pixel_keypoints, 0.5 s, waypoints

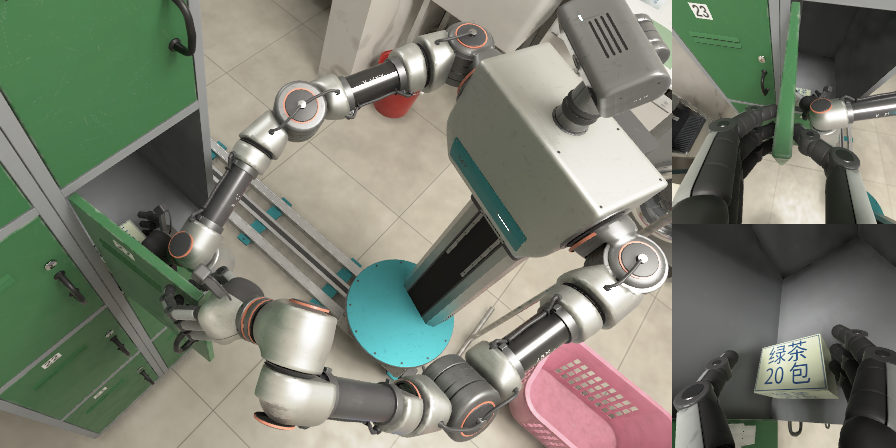R -454 26 1065, -90 -19 39, 44 -40 81, 107, tips 0 -64 144, 23 61 146, 0 61 146, -23 62 146. L -219 104 737, -76 -12 64, 53 -68 50, 12, tips 0 15 144, 23 -14 146, 0 -14 146, -23 -14 146. Base. Camera 1108, 18 -45 -87

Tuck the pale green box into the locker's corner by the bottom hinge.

R331535499263537494311500501t500500500i500500500m500500500r500499500 L403630499358594496348610504t500491497i500505498m500504499r500505498 B500499500
